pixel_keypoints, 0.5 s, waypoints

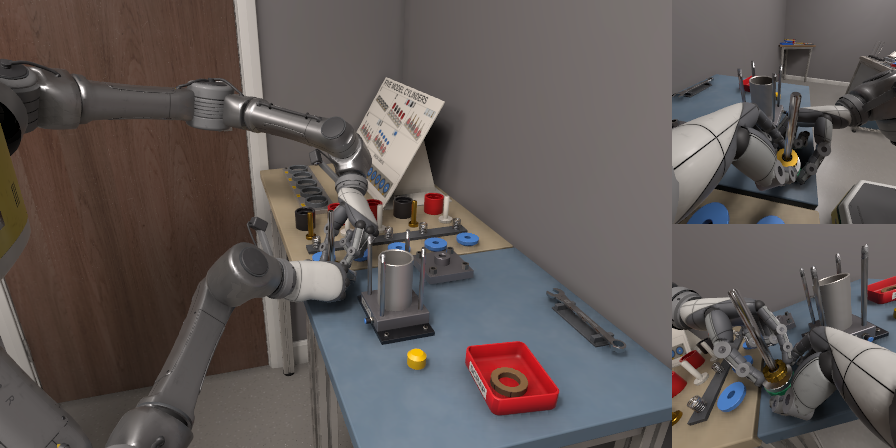R -8 104 938, 14 19 97, 99 5 -15, 26, tips 14 21 134, 17 78 135, 7 48 68, -11 47 60. L -6 70 930, -46 89 -2, -63 -31 71, 18, tips 15 -27 134, 16 -75 136, 7 -49 67, -11 -47 60. Base. Camera 500, -2 -91 -42

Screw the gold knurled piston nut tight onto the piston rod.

R484571501487580500503582502t503525494i503474492m500500500r500500500 L513465519485550498506558505t499507499i500494500m500502508r500501506 B500500500
